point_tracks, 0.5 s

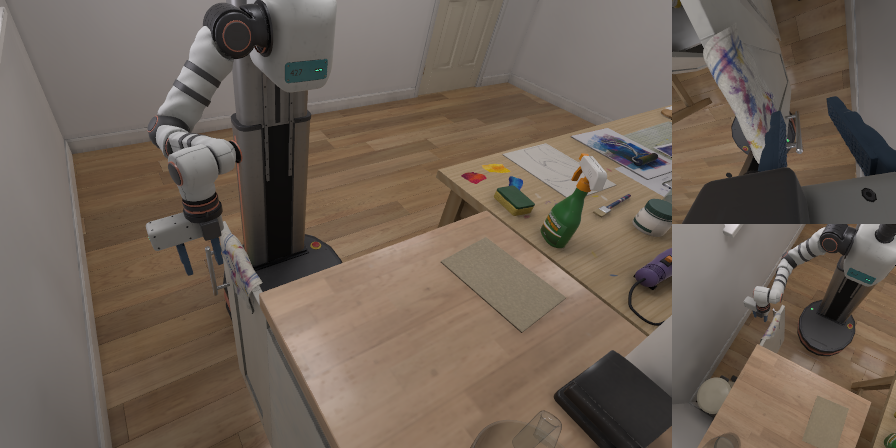R -247 71 789, 1 81 59, -86 30 -40, 49. Camera 1437, 9 -75 -66
0: (202.1, 208.9, 0.718)
1: (231.1, 251.8, 0.803)
2: (197.7, 263.3, 0.775)

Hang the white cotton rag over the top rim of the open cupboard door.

0: (185.9, 171.0, 0.654)
1: (224.8, 220.3, 0.743)
2: (176.3, 235.2, 0.706)
